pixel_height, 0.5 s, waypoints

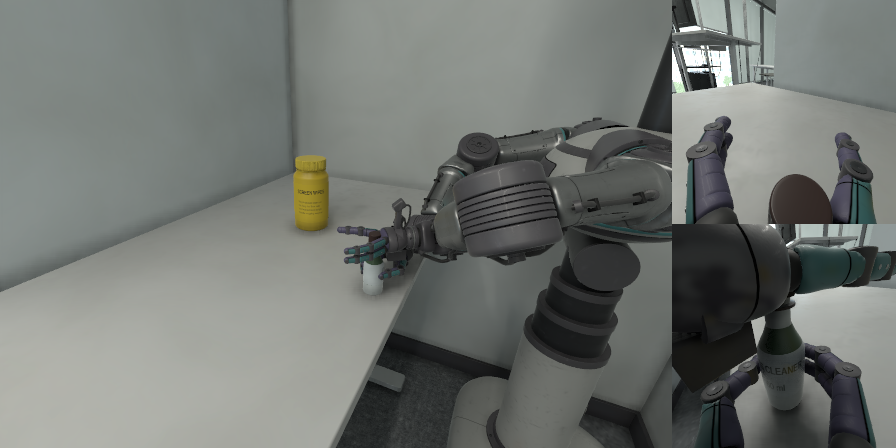R 69 296 491, -69 14 -71, -72 0 70, 26, tips 0 -20 96, 8 17 97, -8 17 96. L 21 237 481, -99 4 -10, -9 1 100, 83, tips 0 49 96, 8 -48 97, -8 -48 97. Camera 336, 1 39 92, 100 -2 0

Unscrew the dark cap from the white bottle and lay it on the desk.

R372270040500500500485t500533481i500473485m500472486 L344208137455509465471t500483500i500514500m500513500
